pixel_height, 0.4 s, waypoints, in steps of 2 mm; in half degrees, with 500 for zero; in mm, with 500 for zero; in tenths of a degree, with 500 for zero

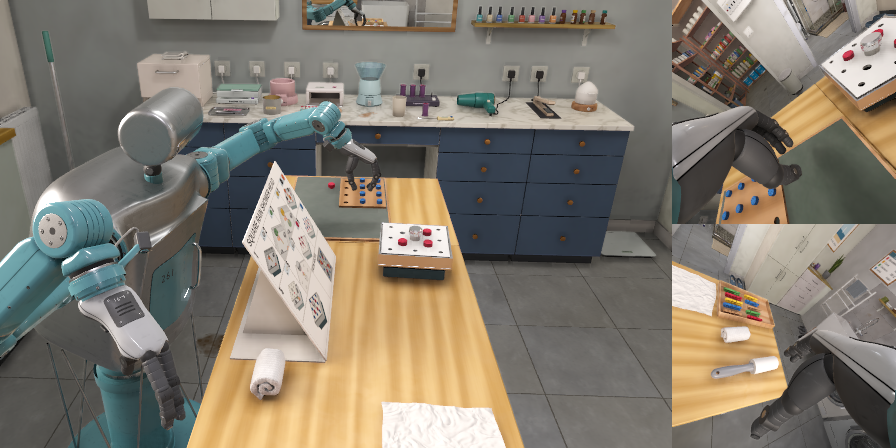R -229 515 573, 0 100 0, 71 0 -71, 96, tips 15 -12 123, 21 106 124, 4 106 125. L 81 635 1542, 0 100 0, -99 0 -13, 28, tips 15 -25 124, 24 -68 125, 6 -68 126. Base. Camera 1588, 0 44 90, 100 -1 0

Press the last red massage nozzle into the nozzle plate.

R149388536 L343171470500448500499t500500500i500500500m500500500 B500500500
